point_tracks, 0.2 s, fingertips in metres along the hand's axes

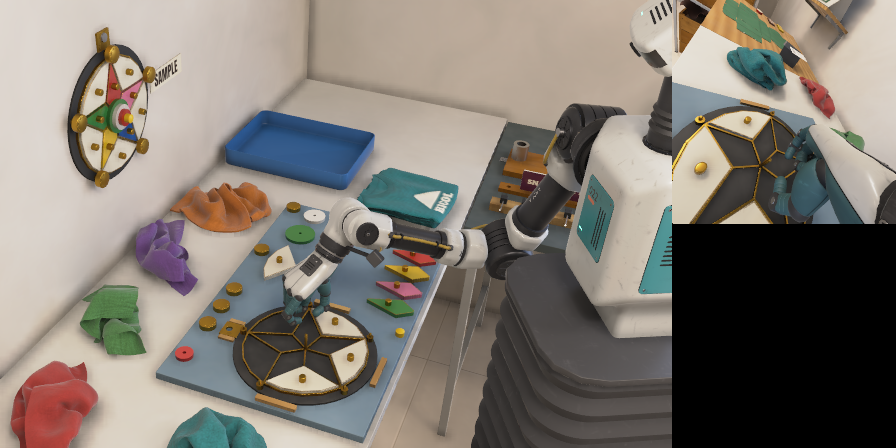R -59 190 1614, -7 84 53, -79 28 -55, 15, tips 18 25 106, 17 68 108, 7 43 74, -10 40 65, -21 39 58. Base. Camera 1938, 5 -83 -55
0: (308.6, 270.0, 1.550)
1: (312.4, 316.5, 1.623)
2: (298.0, 322.6, 1.604)
3 thumb: (0.018, 0.025, 0.106)
4 index: (0.017, 0.068, 0.108)
5 middle: (0.007, 0.043, 0.074)
6 ring: (-0.010, 0.040, 0.065)
7 little: (-0.021, 0.039, 0.058)
base: (0.000, 0.000, 0.000)

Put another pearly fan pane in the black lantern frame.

0: (311.3, 249.2, 1.602)
1: (315.8, 295.7, 1.674)
2: (300.0, 299.6, 1.659)
3 thumb: (0.017, 0.025, 0.107)
5 middle: (0.007, 0.044, 0.073)
6 ring: (-0.010, 0.040, 0.066)
7 little: (-0.022, 0.039, 0.060)
